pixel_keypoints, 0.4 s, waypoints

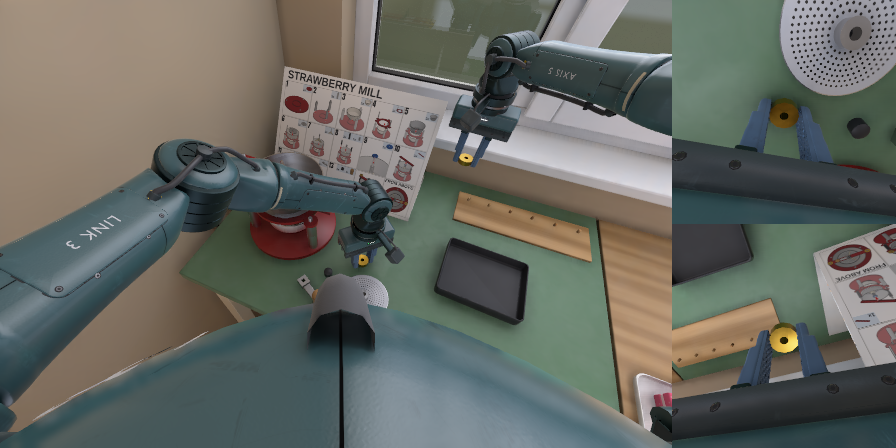R 283 -144 636, 1 61 79, -88 -38 30, 27. L 63 85 697, -1 61 79, -93 29 -23, 29. Base. Head 1 53. Camera 621, 0 -61 -79

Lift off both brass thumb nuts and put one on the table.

R651323499638404501620395498 L530507500513557498537546502 B500500500 E500500
